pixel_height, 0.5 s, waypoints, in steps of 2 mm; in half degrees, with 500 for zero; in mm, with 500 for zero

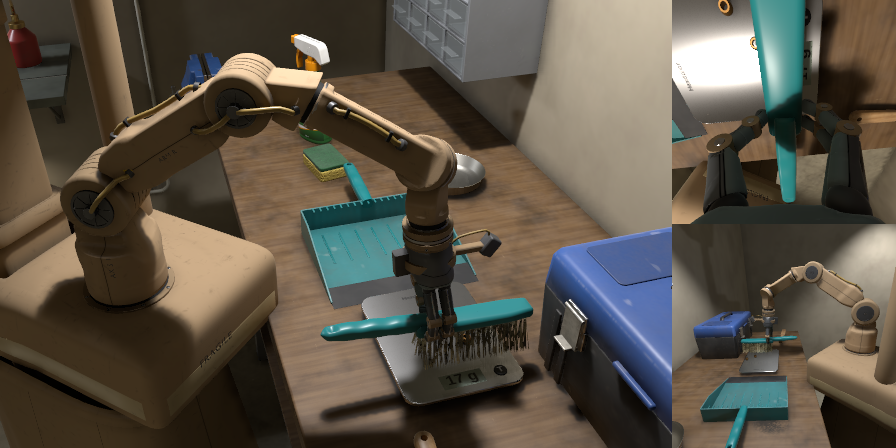R 113 601 663, 8 100 -3, 23 -5 -97, 29, tips 0 -22 121, 10 22 123, -10 22 123. Camera 1582, -1 56 83, 100 2 0

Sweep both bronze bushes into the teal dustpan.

R427329480500500500485t500531483i500472488m500472488
